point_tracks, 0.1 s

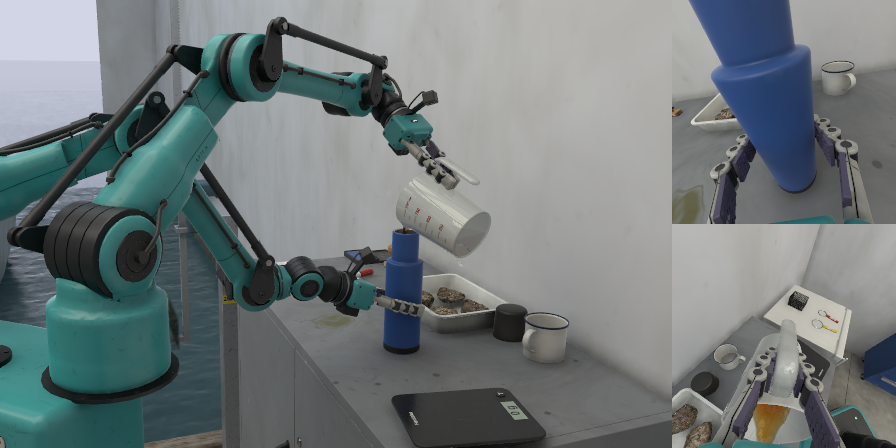R 213 -84 1282, 53 72 -45, -75 14 -65, 16. L 142 165 1421, 80 25 55, 51 21 -84, 72. Camera 590, 2 -97 -23
0: (411.6, 135.8, 1.337)
1: (454.7, 177.3, 1.294)
2: (442.4, 179.2, 1.271)
10: (358.4, 291.4, 1.355)
11: (417.0, 309.5, 1.382)
12: (390.8, 296.0, 1.459)

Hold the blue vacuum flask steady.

0: (409.6, 135.2, 1.340)
1: (450.4, 176.0, 1.290)
2: (443.6, 177.0, 1.277)
10: (358.3, 291.4, 1.355)
11: (415.7, 308.8, 1.386)
12: (391.9, 296.6, 1.456)
